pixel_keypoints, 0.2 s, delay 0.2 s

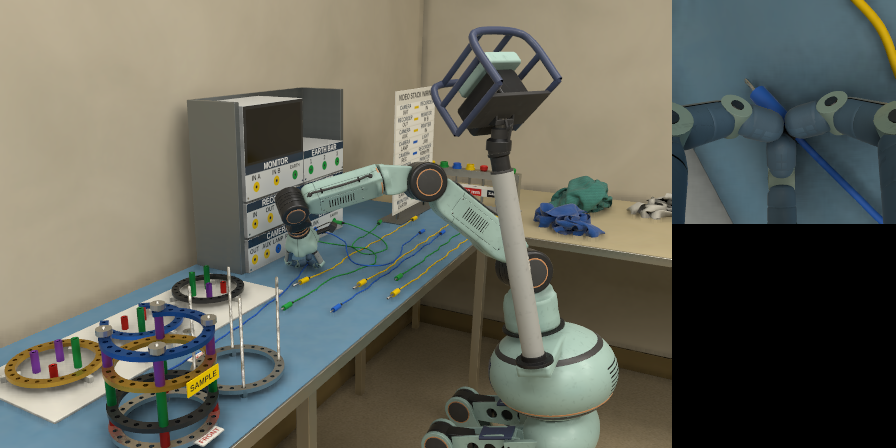R -77 110 1761, 13 61 78, -16 79 -59, 5, tips 0 -9 131, 10 4 132, -11 4 132. Base. Camera 606, 0 -96 -28

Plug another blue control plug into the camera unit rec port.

R464502495473537493471544496t500504498i492497495m509497494 B500500500
